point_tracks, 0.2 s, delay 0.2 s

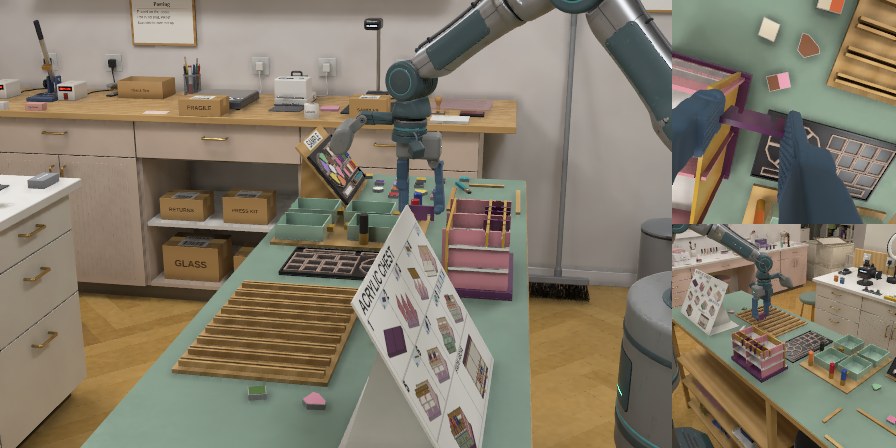R 140 -32 1710, 0 96 30, -98 -6 19, 51. Base. Camera 1522, -1 -95 -30
0: (408.7, 146.1, 1.674)
1: (425.1, 207.8, 1.703)
2: (388.9, 205.6, 1.716)
base: (0.000, 0.000, 0.000)

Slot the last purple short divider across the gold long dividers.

0: (461.6, 137.0, 1.683)
1: (475.1, 198.2, 1.712)
2: (443.5, 196.7, 1.724)
